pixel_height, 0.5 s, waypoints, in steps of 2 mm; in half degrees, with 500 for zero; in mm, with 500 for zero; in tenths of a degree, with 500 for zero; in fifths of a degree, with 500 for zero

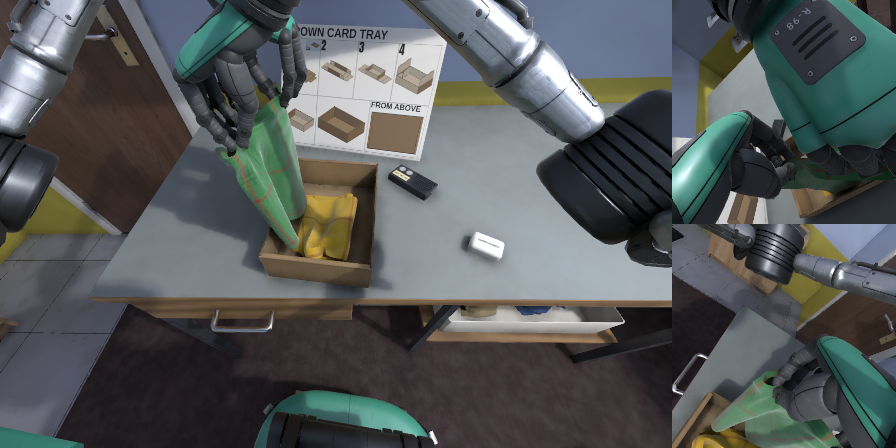R -129 174 278, -1 100 0, -99 -1 13, 0, tips 16 43 123, 21 56 125, 4 55 124, -13 50 122, -28 53 109. L -93 171 384, 0 100 0, -99 0 14, 0, tips 17 -42 122, 21 -57 125, 4 -55 124, -13 -52 121, -28 -53 109. Base. Head 8 40. Camera 1222, -2 78 62, 100 3 0

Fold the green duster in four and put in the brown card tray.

R241153513500498501500t501514494i499489496m501497499r500501500l500500500 L280109515500498500500t501487495i499511496m500503499r500499500l501499500 B500500500
